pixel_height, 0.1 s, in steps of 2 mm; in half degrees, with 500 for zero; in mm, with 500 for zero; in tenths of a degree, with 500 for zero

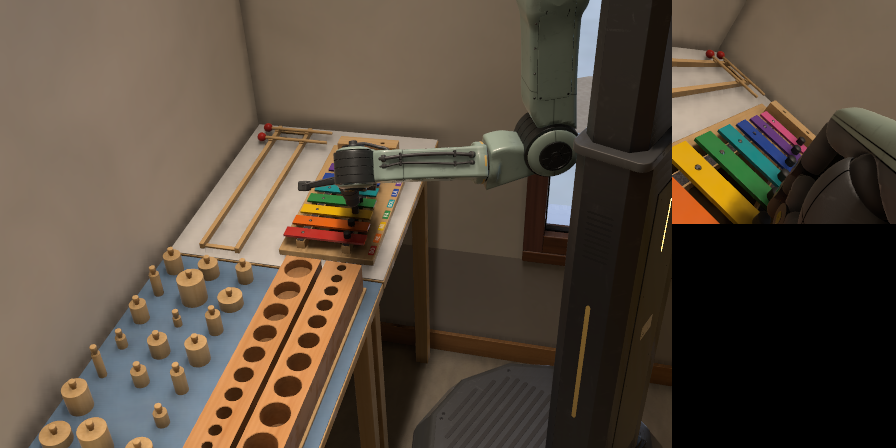R -37 994 1412, 2 97 25, 7 -25 96, 0, tips 27 53 96, 23 58 149, 7 53 90, -13 48 80. Base. Camera 1814, -5 60 80, 100 8 0

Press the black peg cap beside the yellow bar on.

R356203403501500500500t500500500i499500500m500499501r500500500 B500500500
